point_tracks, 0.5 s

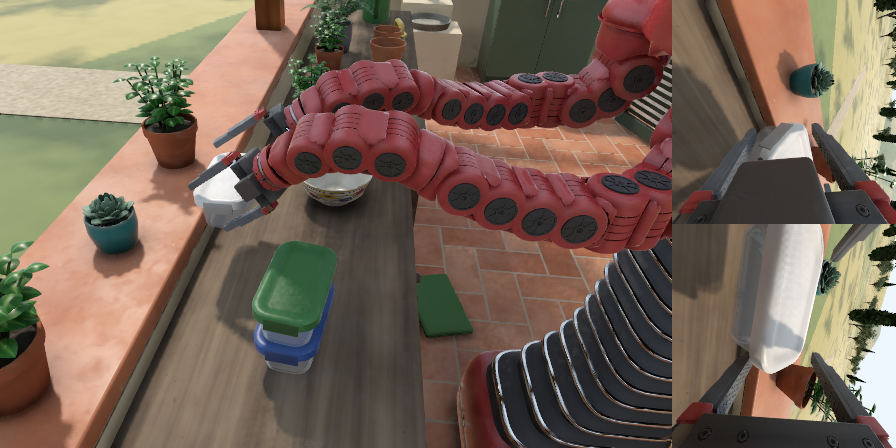R -197 -127 950, -85 45 28, -52 -65 -55, 80. L -208 -33 827, -75 34 56, -57 -76 -30, 80. Camera 632, 3 -80 -60
0: (284.8, 127.0, 0.917)
1: (250.2, 175.9, 0.978)
2: (217.6, 138.8, 0.922)
10: (259.7, 175.9, 0.759)
11: (193.3, 180.6, 0.811)
12: (231.5, 226.1, 0.842)

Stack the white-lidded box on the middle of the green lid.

0: (310.0, 122.4, 0.810)
1: (269.6, 177.2, 0.872)
2: (234.2, 134.6, 0.820)
10: (281.0, 175.8, 0.662)
11: (206.5, 178.1, 0.719)
12: (247.9, 230.2, 0.749)
